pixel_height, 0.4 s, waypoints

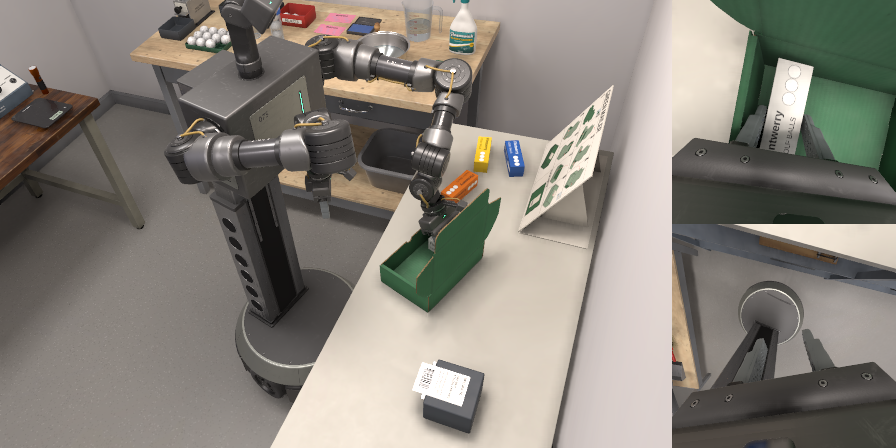R -150 1151 1177, 0 100 0, 1 0 -100, 50. L 191 1251 1086, 30 91 -30, -71 0 -71, 49. Base. Camera 1292, -8 72 69, 99 11 0

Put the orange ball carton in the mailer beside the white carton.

R325206141 L449223110500511500515 B500500500
